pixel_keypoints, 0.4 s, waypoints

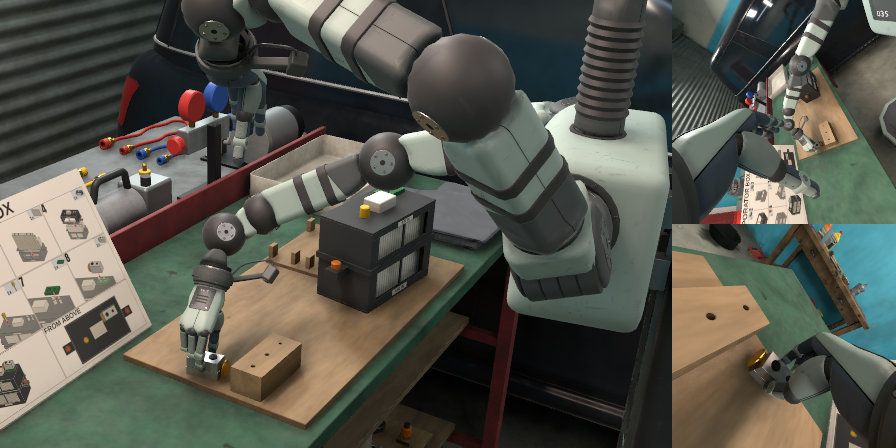R -206 216 1493, -5 91 41, -31 38 -87, 14, tips 13 20 104, 13 56 105, 5 37 61, -8 34 54. L -103 -97 1095, -5 91 42, -12 41 -90, 81, tips 13 10 103, 18 -89 104, 3 -89 105, -11 -90 102. Camera 859, 6 -91 -41

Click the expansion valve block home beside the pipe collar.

R373590500376684496370693504t501515496i502487497m500500496r500500497 L413224500402397500420355500
